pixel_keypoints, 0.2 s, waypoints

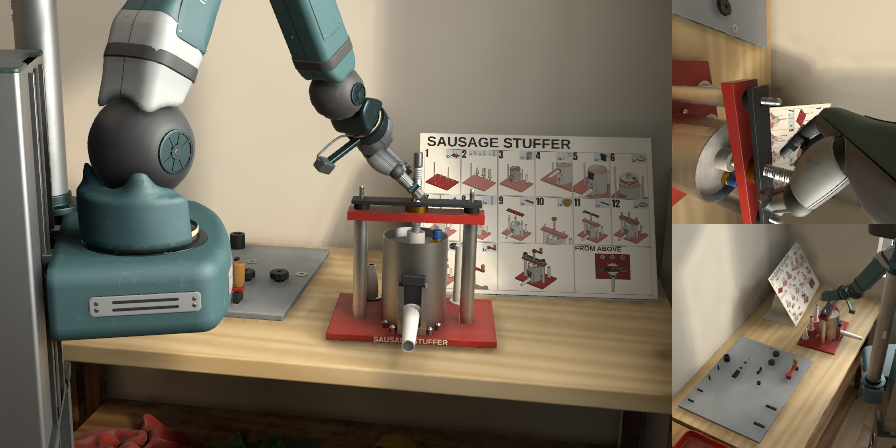R 120 -54 1463, 68 69 23, -11 -22 97, 29, tips 15 17 124, 15 77 125, 7 44 74. Base. Camera 1391, 1 -97 -25

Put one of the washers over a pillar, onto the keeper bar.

R524333495580421495574413495t500500500i500501500m500500499 B500500500
